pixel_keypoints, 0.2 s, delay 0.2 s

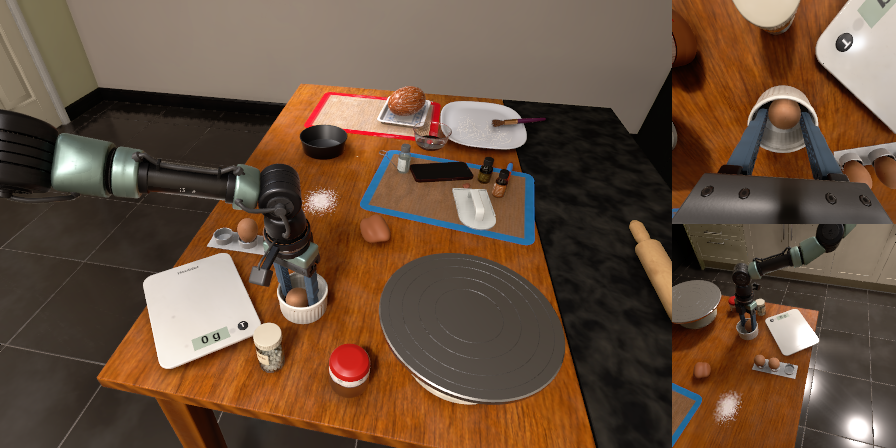R -64 127 732, 5 70 71, -86 -33 38, 45. Camera 606, 0 -77 -64

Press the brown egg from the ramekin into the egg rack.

R455539501478614502450595500
